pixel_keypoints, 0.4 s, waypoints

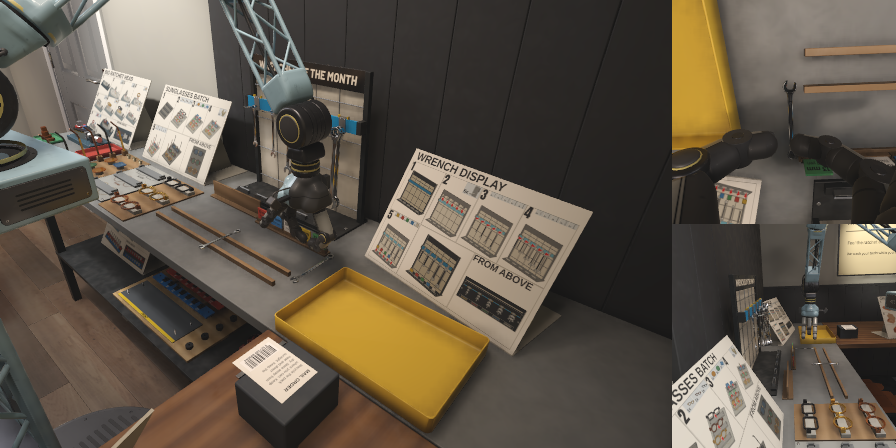R -64 44 943, -1 86 51, -70 -37 61, 12, tips 0 -19 158, 30 125 157, 0 16 160, -30 124 157. Camera 1437, 3 -88 -48

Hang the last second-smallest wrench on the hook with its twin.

R478496569481564566470554565t500501500i500501499m500500500r500500500
